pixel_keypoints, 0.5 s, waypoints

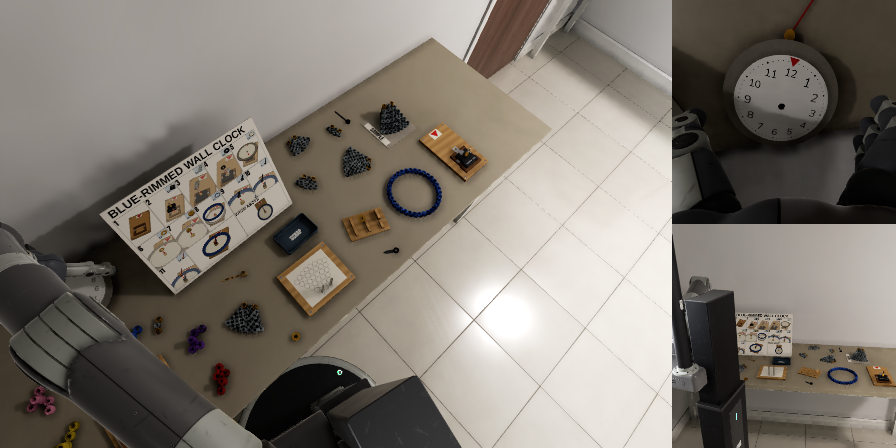R -675 165 955, -11 44 89, -88 38 -29, 152, tips 0 -112 162, 30 113 163, 0 112 164, -30 113 163. Base. Camera 1049, 8 -43 -90

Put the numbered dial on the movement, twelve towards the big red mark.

R216584548275584542205627543t500507506i500492505m500493505r500492505 B500500500
